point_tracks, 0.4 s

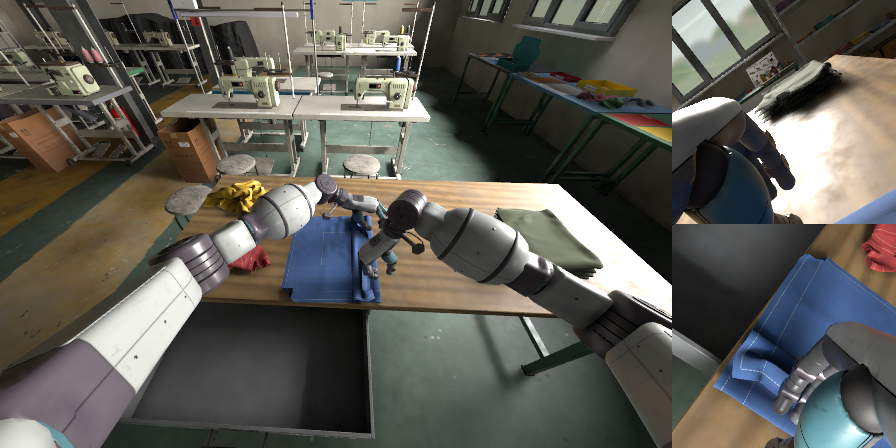R 147 154 720, 34 67 66, -94 23 25, 25, tips 22 35 153, 30 81 155, 6 81 155. L 149 5 865, 41 64 65, -91 29 29, 25, tips 21 -35 153, 30 -81 154, 6 -81 154. Base. Head 0 45. Camera 1471, 0 -71 -71
0: (371.9, 248.5, 0.641)
1: (387.6, 269.5, 0.714)
2: (373.7, 272.0, 0.726)
3: (0.022, 0.035, 0.153)
4: (0.030, 0.081, 0.155)
5: (0.006, 0.081, 0.155)
10: (363.2, 202.6, 0.787)
11: (367.9, 226.0, 0.872)
12: (379.2, 222.6, 0.859)
13: (0.021, -0.035, 0.153)
14: (0.030, -0.081, 0.154)
15: (0.006, -0.081, 0.154)
base: (0.000, 0.000, 0.000)
head: (0.000, 0.786)

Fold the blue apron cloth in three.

0: (367.0, 251.6, 0.654)
1: (383.0, 271.8, 0.727)
2: (369.3, 274.2, 0.739)
3: (0.021, 0.035, 0.153)
5: (0.006, 0.081, 0.154)
10: (359.5, 206.4, 0.799)
11: (364.5, 229.1, 0.883)
12: (375.5, 225.8, 0.870)
13: (0.022, -0.035, 0.153)
15: (0.005, -0.081, 0.154)
